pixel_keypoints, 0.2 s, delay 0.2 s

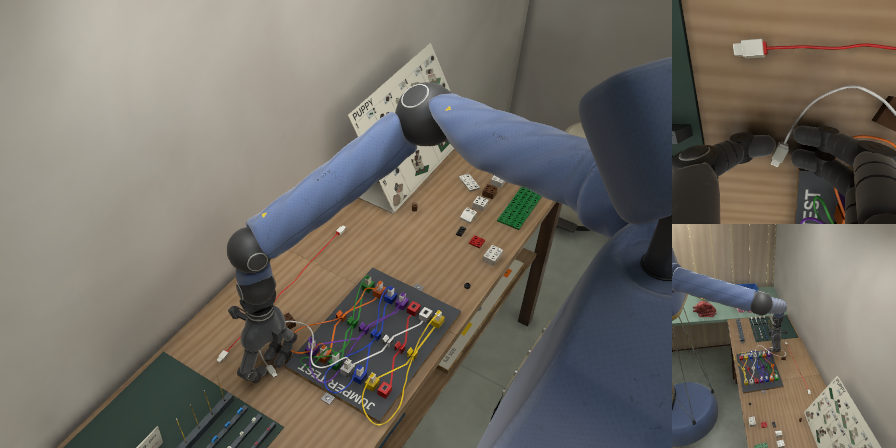R -152 320 1750, 3 74 67, 60 -55 59, 19, tips 0 -22 159, 15 20 159, -15 20 160. Base. Camera 1445, -1 -72 -69

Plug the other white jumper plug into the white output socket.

R427662501427720503436707499t500505500i500496501m500495500 B500500500
